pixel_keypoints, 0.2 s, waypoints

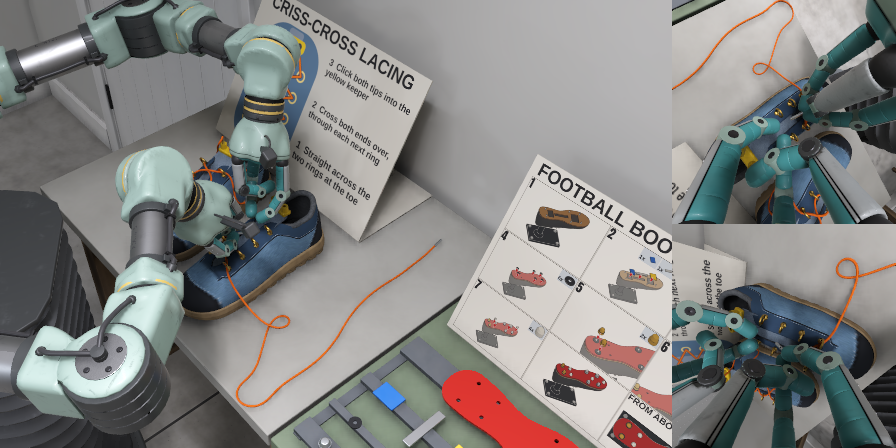R -158 13 1243, 30 29 91, -78 62 6, 7, tips 0 24 113, 5 2 144, -5 2 144. L -128 -18 1256, -14 92 36, -73 15 -66, 21, tips 0 -28 100, 12 -7 146, -11 -7 146. Base. Camera 1000, 0 -72 -70

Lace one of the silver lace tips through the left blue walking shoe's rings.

R369488497410514498392532498t500500499i484498490m516499490 L435378493418492498436486495t500500502i500500500m499500500 B500500500
